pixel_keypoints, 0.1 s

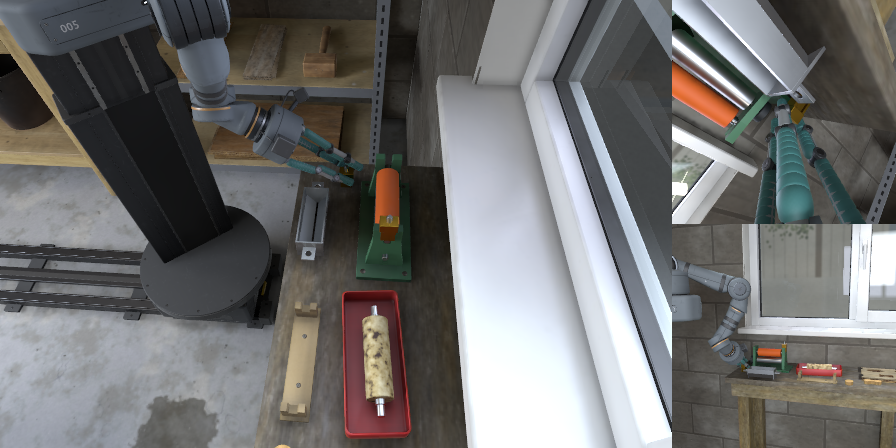R 30 -109 888, 84 37 39, -53 45 72, 26. Camera 702, -2 -58 -82

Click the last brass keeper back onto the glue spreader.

R463378493516413504510421483
